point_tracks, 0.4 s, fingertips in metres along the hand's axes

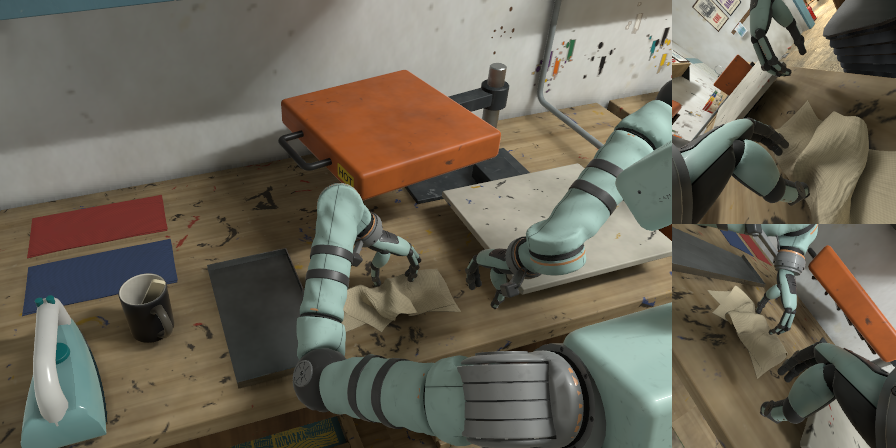R 255 118 1081, -1 77 64, -51 -55 66, 39, tips 13 13 105, 18 65 105, 3 66 105. L 108 101 1171, 2 79 61, -97 18 -19, 50, tips 12 -8 104, 18 -71 105, 3 -71 105. Camera 832, -1 -79 -61
0: (495.9, 239.0, 1.004)
1: (495.4, 302.8, 1.061)
2: (472.4, 281.2, 1.100)
3 thumb: (0.013, 0.013, 0.105)
4 index: (0.018, 0.065, 0.105)
5 middle: (0.003, 0.066, 0.105)
10: (395.2, 226.6, 1.097)
11: (375.0, 281.0, 1.164)
12: (410.6, 273.7, 1.178)
13 thumb: (0.012, -0.008, 0.104)
14 index: (0.018, -0.071, 0.105)
15 middle: (0.003, -0.071, 0.105)

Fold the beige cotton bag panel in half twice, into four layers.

0: (495.9, 239.0, 1.004)
1: (495.4, 302.8, 1.061)
2: (472.3, 281.2, 1.100)
4 index: (0.018, 0.065, 0.106)
5 middle: (0.003, 0.065, 0.106)
10: (386.6, 218.2, 1.053)
11: (366.5, 275.3, 1.121)
12: (403.5, 267.1, 1.135)
13 thumb: (0.012, -0.008, 0.105)
14 index: (0.018, -0.071, 0.106)
